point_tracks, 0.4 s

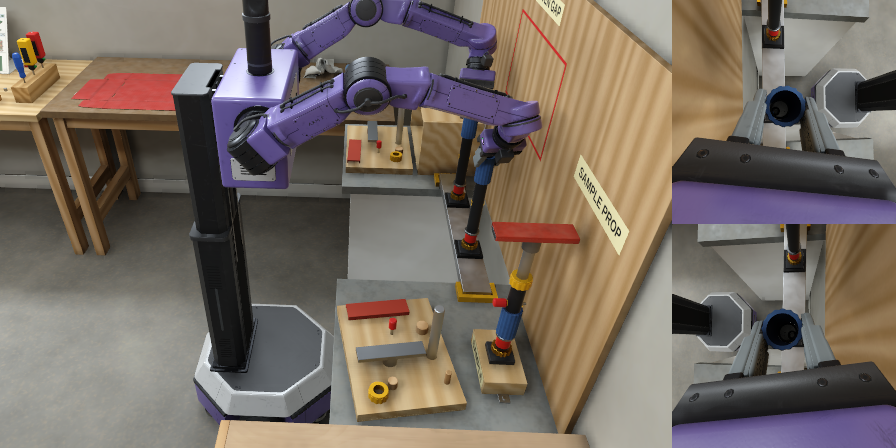R 372 -158 1361, -8 31 95, 99 -7 11, 40. L 382 -308 1557, -13 99 4, -98 -14 16, 40. Base. Camera 1808, 1 -80 -60
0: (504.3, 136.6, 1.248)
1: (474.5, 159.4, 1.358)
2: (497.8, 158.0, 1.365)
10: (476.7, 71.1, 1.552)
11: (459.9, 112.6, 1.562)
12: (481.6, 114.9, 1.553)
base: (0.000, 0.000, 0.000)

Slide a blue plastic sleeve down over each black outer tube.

0: (501.7, 149.1, 1.267)
1: (479.9, 170.2, 1.380)
2: (487.8, 169.7, 1.382)
10: (475.1, 82.2, 1.572)
11: (465.3, 123.9, 1.579)
12: (472.7, 124.7, 1.575)
